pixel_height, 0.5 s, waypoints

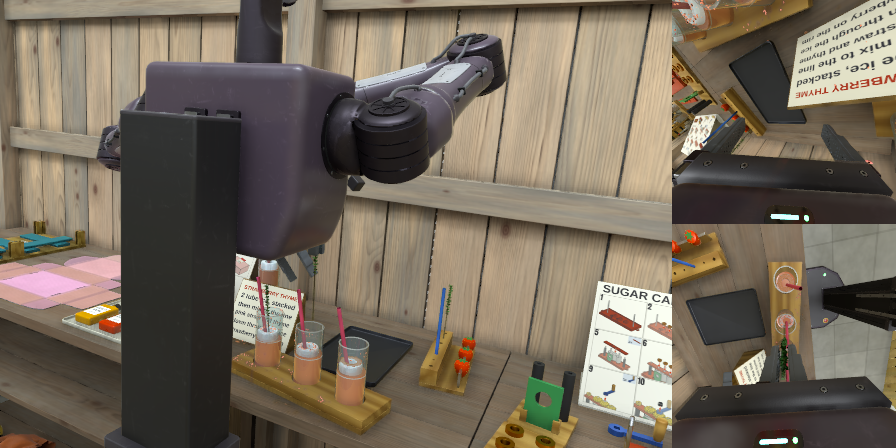R -21 255 1022, 2 100 0, -53 0 -85, 11. L -59 385 1263, 57 82 -7, -47 39 79, 110. Base. Camera 570, 1 19 98, 100 -7 0

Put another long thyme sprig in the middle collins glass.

R316254302500500500499 L300273186500500500500 B500500500
